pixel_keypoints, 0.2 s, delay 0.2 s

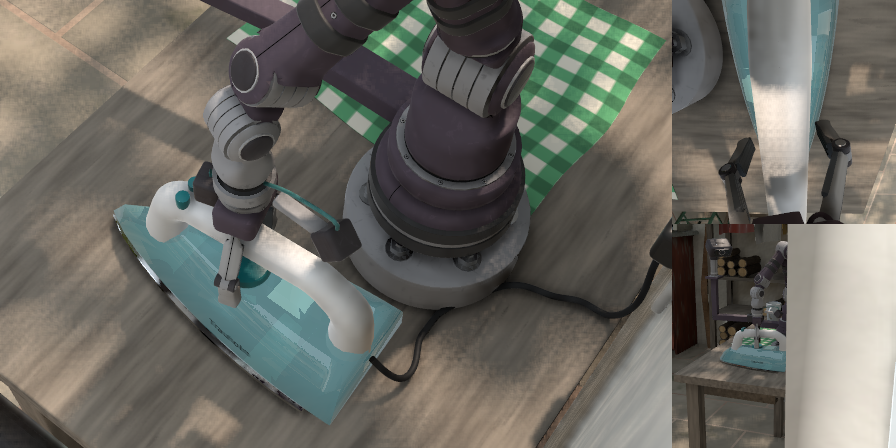R -72 26 850, -5 49 87, -35 80 -48, 64. Camera 846, 6 -50 -87

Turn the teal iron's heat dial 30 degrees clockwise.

R408430500424507492399587508
